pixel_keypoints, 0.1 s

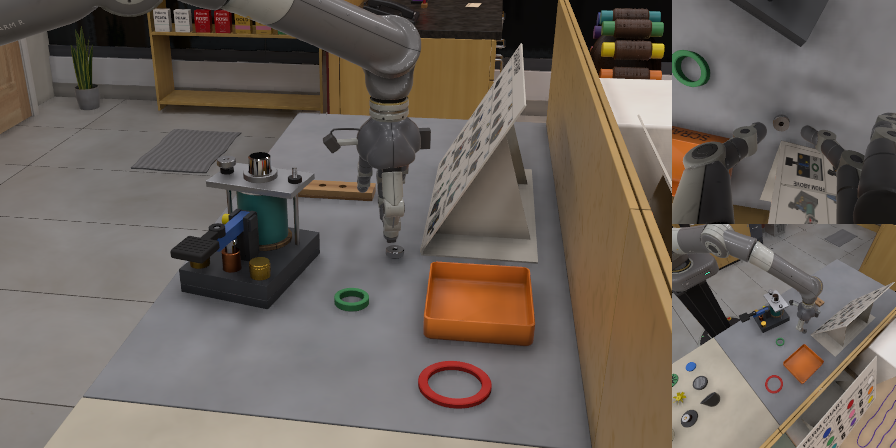R 85 -9 1327, 2 90 44, -6 -44 90, 46, tips 0 -36 176, 30 121 161, 0 33 178, -30 122 159. Base. Camera 625, -2 -91 -42

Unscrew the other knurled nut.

R537351487536468490537445487t500500500i500504497m500500500r500503497 B500500500
